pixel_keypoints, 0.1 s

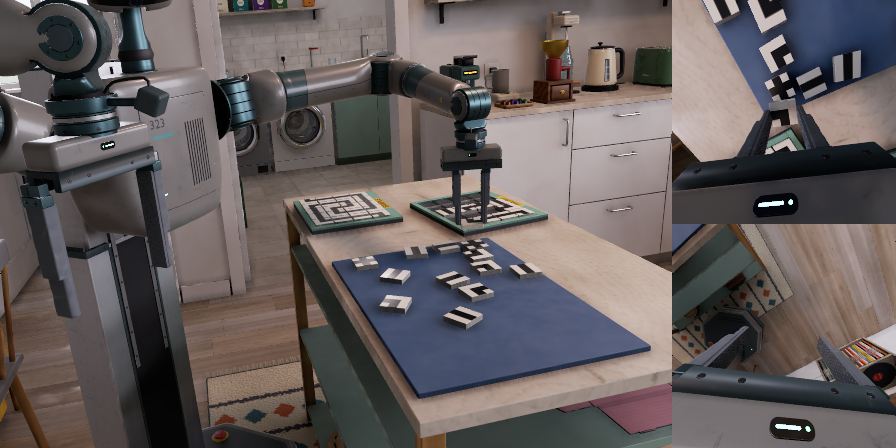R -244 61 677, 7 95 31, -45 31 -84, 128. L 309 -14 1387, 7 95 31, -100 5 7, 47. Base. Camera 509, -7 -95 -31

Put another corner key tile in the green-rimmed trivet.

R262425499328545500229622499 L636401551624476547647472553 B500500500
